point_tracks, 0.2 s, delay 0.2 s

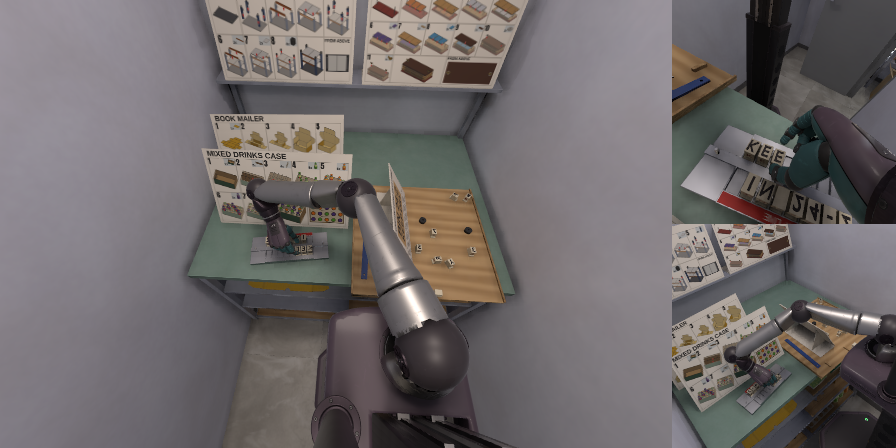R -142 80 875, 38 47 79, 10 83 -55, 18, tips 15 24 124, 15 71 126, 6 43 73, -10 40 63, -22 40 57. Base. Head 3 57. Camera 843, 0 -54 -84
0: (276.4, 230.3, 0.780)
1: (295.4, 240.7, 0.886)
2: (295.6, 250.0, 0.865)
3: (0.015, 0.024, 0.124)
4: (0.015, 0.071, 0.126)
5: (0.006, 0.043, 0.073)
6: (-0.010, 0.040, 0.063)
7: (-0.022, 0.040, 0.057)
base: (0.000, 0.000, 0.000)
head: (0.049, 1.001)

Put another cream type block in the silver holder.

0: (297.1, 203.7, 0.723)
1: (313.7, 222.2, 0.824)
2: (310.2, 231.7, 0.803)
3: (0.015, 0.023, 0.124)
5: (0.006, 0.043, 0.075)
6: (-0.010, 0.040, 0.065)
7: (-0.022, 0.040, 0.059)
